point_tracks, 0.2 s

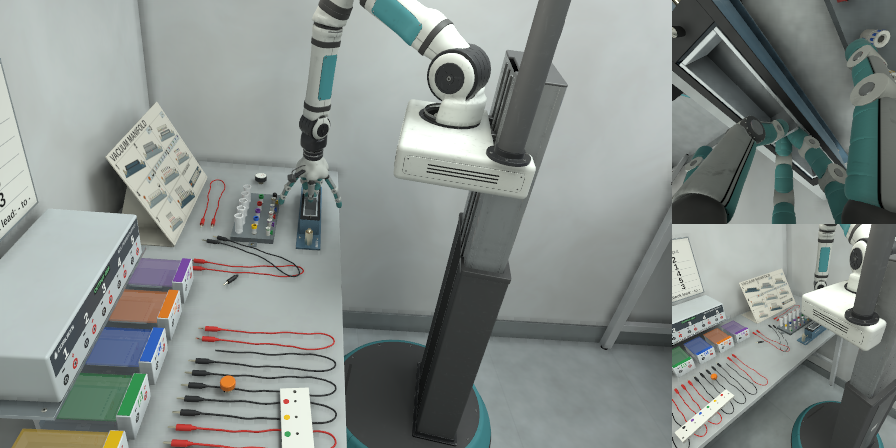R -80 -84 1568, -8 78 62, -1 -62 79, 1, tips 0 -6 145, 89 -29 145, 6 8 148, -6 8 147, -89 -29 145. Base. Camera 843, 9 -84 -53
0: (311.5, 163.5, 1.494)
1: (309.6, 198.2, 1.559)
2: (309.8, 194.3, 1.576)
3: (0.000, -0.006, 0.145)
4: (0.089, -0.029, 0.145)
5: (0.006, 0.008, 0.148)
6: (-0.006, 0.008, 0.147)
7: (-0.089, -0.029, 0.145)
base: (0.000, 0.000, 0.000)

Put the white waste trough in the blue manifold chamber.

0: (311.7, 165.1, 1.496)
1: (309.7, 199.5, 1.562)
2: (309.9, 195.9, 1.578)
3: (0.001, 0.004, 0.139)
5: (0.000, 0.001, 0.143)
6: (0.002, -0.001, 0.140)
